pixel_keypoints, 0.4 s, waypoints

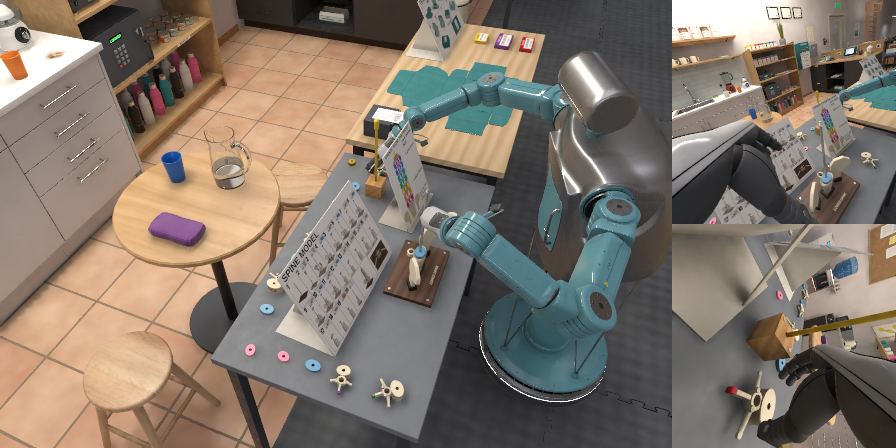R 155 -224 1918, -32 41 85, -66 55 -51, 62, tips 15 8 124, 24 85 126, 6 85 125. L 248 18 1197, 29 33 90, 74 52 -43, 69, tips 15 11 123, 15 -103 125, 6 -43 74. Base. Camera 1988, -4 -70 -71

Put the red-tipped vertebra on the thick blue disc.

R549391516542410514531422517t500508500i500493500m500491500 L598483500621526499588494501t500500500i500498500m500500500 B500500500
